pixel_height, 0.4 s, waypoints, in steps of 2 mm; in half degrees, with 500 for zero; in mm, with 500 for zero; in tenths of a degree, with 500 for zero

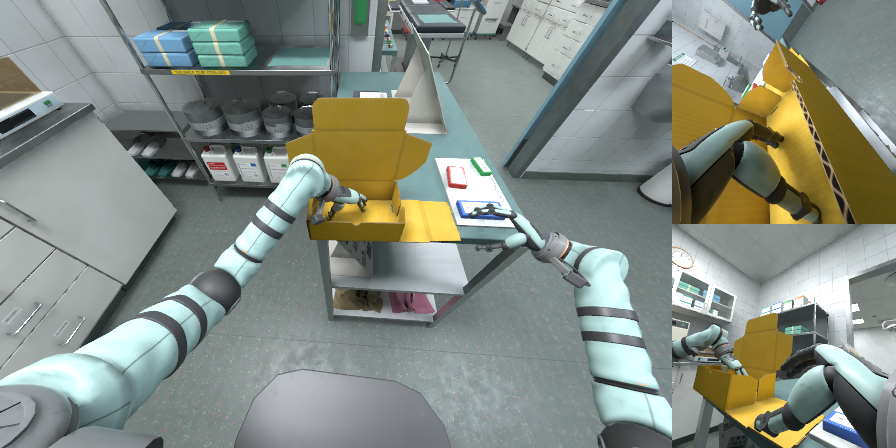R 309 405 298, -88 44 16, -18 -63 76, 62, tips 13 2 104, 18 77 105, 3 77 105. L 21 471 415, -5 98 20, -95 2 -30, 81, tips 13 11 103, 17 -89 104, 3 -89 105. Base. Camera 1344, -1 78 62, 100 2 0

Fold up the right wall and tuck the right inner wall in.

R473258432542495473501t500500500i500500500m500500500 L345214431500500500500t500499500i500500500m500500500 B500500500
